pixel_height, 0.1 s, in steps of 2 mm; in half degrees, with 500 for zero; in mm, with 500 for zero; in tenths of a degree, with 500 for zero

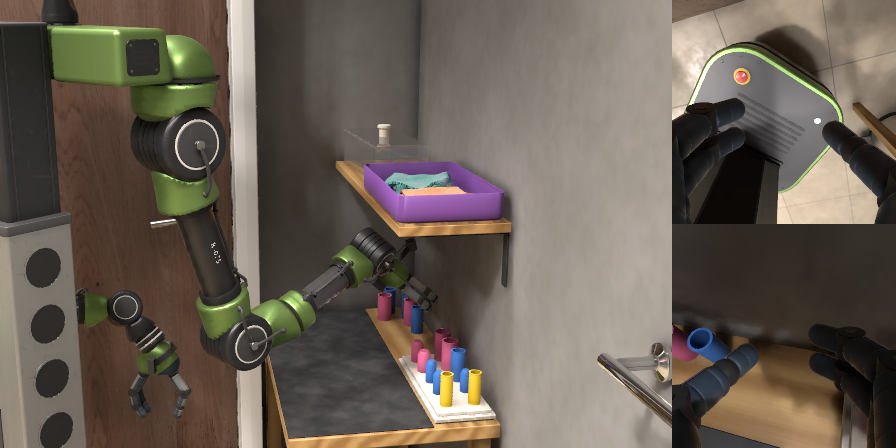R 193 621 1813, 67 66 33, 44 1 -90, 36, tips 0 -27 145, 12 26 147, -12 25 146. L -371 836 1704, 0 100 0, 98 0 -18, 56, tips 0 37 145, 12 -36 147, -12 -36 146. Base. Camera 1480, 0 24 97, 100 0 0

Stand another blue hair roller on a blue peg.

R419293427501492498499t500500500i500499500m500500500 L160409322500500500500i500499500m500500500 B500500500
